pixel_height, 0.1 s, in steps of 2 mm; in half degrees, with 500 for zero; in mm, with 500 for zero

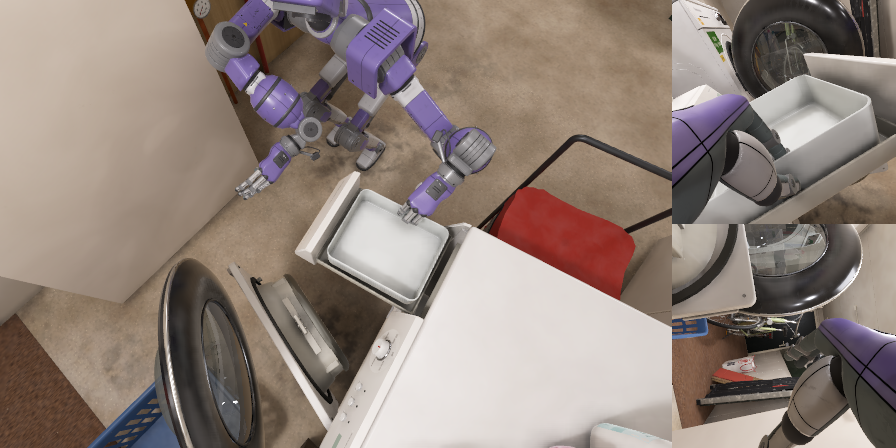R -265 991 469, -82 55 -14, -14 -43 -89, 96, tips 15 -12 123, 21 106 124, 4 106 125, -13 107 122. L 152 895 337, -33 94 -9, 59 28 76, 1, tips 16 -35 125, 21 -52 126, 4 -50 123, -12 -47 121. Camera 1691, -2 95 32, 100 2 0

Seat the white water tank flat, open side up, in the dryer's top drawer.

R251181350t500500500i500500500m500500500r500500500 L403211398500500500503t500502500i500499500m500497500r500497500
